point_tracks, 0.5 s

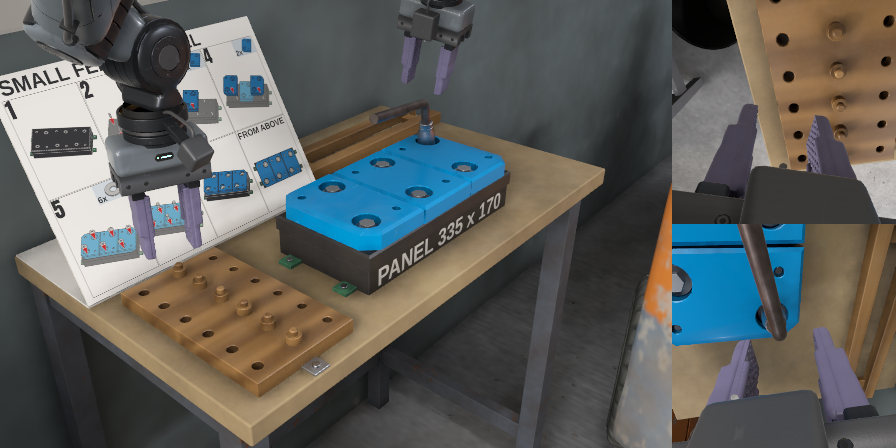R 133 -217 1087, -8 78 62, -85 -38 37, 44. L -182 16 801, 1 87 48, 89 -23 40, 40. Base. Camera 511, -1 -87 -48
0: (437.9, -0.4, 1.012)
1: (443.6, 84.4, 1.075)
2: (405.2, 71.1, 1.098)
10: (155.0, 135.8, 0.743)
11: (195.9, 231.3, 0.813)
12: (142.5, 244.5, 0.789)
base: (0.000, 0.000, 0.000)

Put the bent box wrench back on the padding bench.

0: (495.7, 44.0, 0.990)
1: (441.9, 107.4, 1.069)
2: (419.3, 69.9, 1.069)
10: (155.6, 135.9, 0.742)
11: (196.4, 231.4, 0.812)
12: (143.0, 244.6, 0.789)
